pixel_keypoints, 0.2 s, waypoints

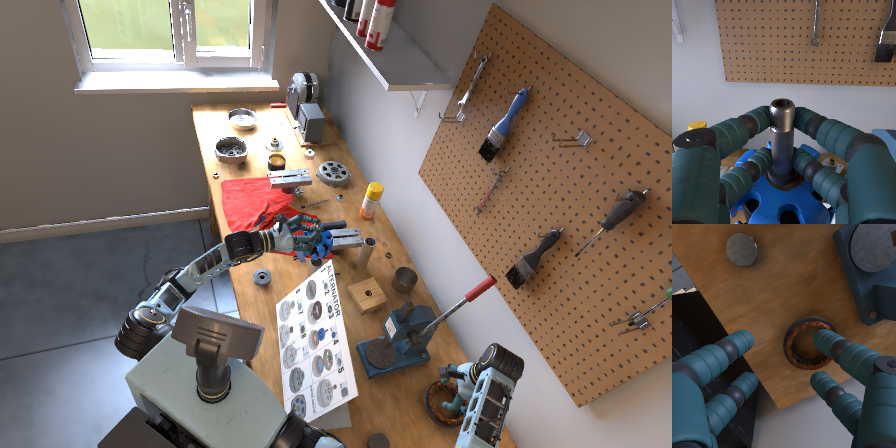R 293 427 1047, -25 60 76, 12 -76 64, 42, tips 19 -29 131, 19 29 131, -19 29 131, -19 -29 131. L -55 18 1178, 89 -19 41, 41 72 -56, 8, tips 18 11 130, 19 -13 131, -19 -14 131, -19 12 130. Base. Camera 1281, 19 -66 -72

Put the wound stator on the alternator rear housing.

R633732562610771556608732557t500500500i500500500m500500500r500500500 L439521496481511497478503493t500478488i500535477m500536477r500467478 B500500500
